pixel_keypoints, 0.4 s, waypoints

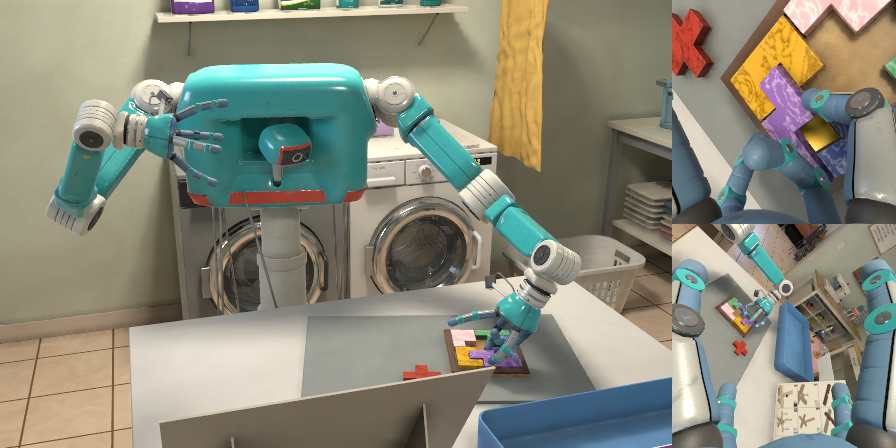R -217 -147 1365, 98 13 16, 12 25 -96, 126, tips 0 -73 123, 72 0 123, 0 72 123, -72 0 123. L 297 247 1443, -51 82 25, 5 -26 96, 40, tips 0 26 122, 97 0 107, 0 -27 122, 17 0 79. Camera 765, -1 -94 -34

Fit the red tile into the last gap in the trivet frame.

R314364500 L688613498650676500656698497t500502501i500500500m500499501r500500501
